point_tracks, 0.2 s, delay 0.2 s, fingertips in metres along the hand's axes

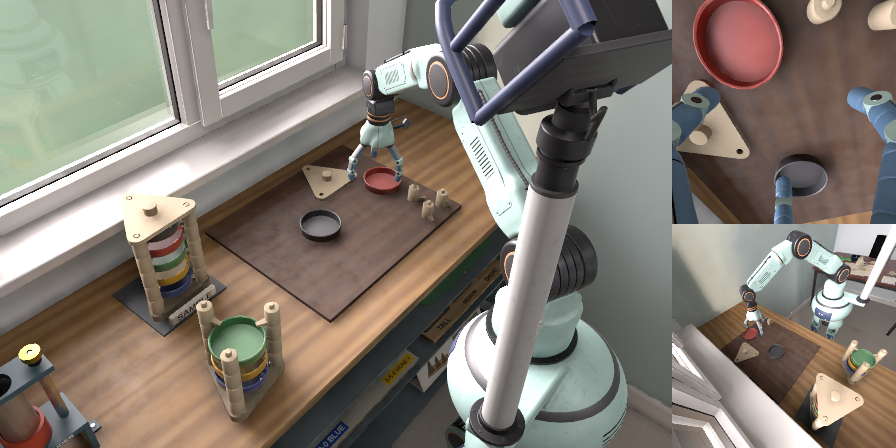R 104 -150 1548, -2 75 66, -2 66 -75, 123, tips 0 -70 147, 60 35 147, -60 35 147. Base. Camera 1041, 2 -75 -66
0: (376.7, 129.1, 1.468)
1: (373.0, 152.1, 1.601)
2: (374.3, 183.5, 1.494)
3 thumb: (0.000, -0.070, 0.147)
4 index: (0.060, 0.035, 0.147)
5 middle: (-0.060, 0.035, 0.147)
base: (0.000, 0.000, 0.000)

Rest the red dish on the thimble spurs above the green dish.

0: (386.7, 124.2, 1.542)
1: (383.3, 146.3, 1.676)
2: (383.5, 176.0, 1.569)
5 middle: (-0.061, 0.035, 0.147)
